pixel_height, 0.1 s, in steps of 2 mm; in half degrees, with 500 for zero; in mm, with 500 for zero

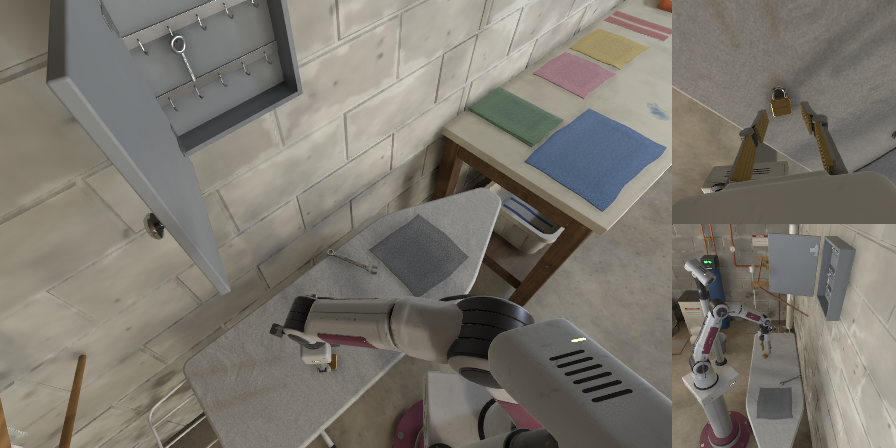R -99 944 249, 3 100 3, -3 -3 100, 57. Camera 1892, -6 82 57, 100 7 0

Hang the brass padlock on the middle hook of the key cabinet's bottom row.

R325357463498499495500
